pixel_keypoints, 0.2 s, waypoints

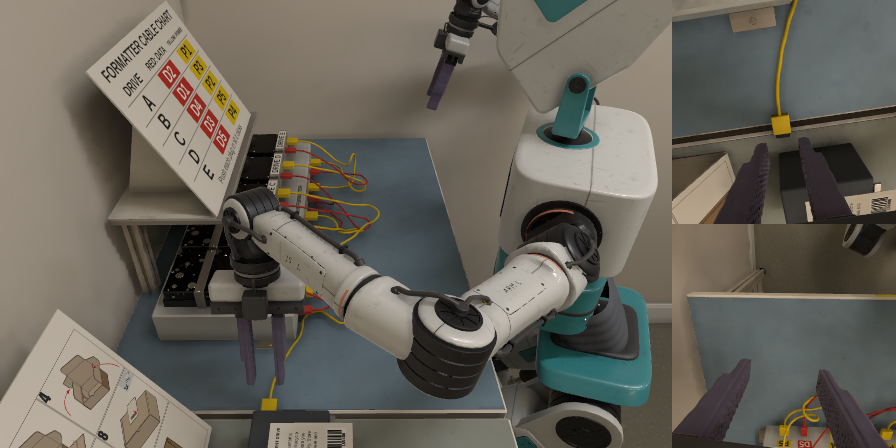R 242 -315 1276, -25 76 61, -14 59 -79, 70. L -106 225 771, 1 93 37, 100 -1 -2, 32. Base. Camera 722, -1 -80 -60

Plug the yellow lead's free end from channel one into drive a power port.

L425625507446727507413727507 B500500500
